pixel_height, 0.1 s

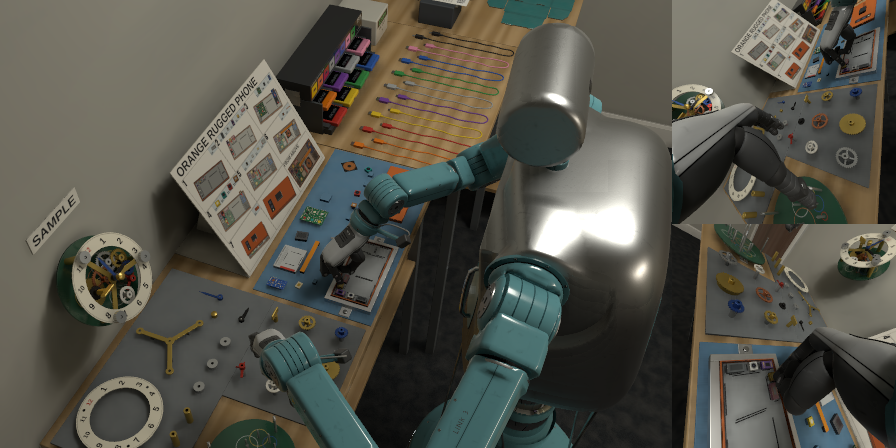R -2 1222 972, -1 100 0, -92 -1 -40, 0, tips 22 44 81, 17 48 125, 6 44 74. L -111 1103 668, 0 100 0, 50 0 -87, 96, tips 15 12 123, 21 -106 124, 4 -106 125. Base. Camera 1253, -1 73 68, 100 1 0

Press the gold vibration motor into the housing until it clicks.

R340280022500500500500t500500500i500501500m500500500 L277373150 B500500500
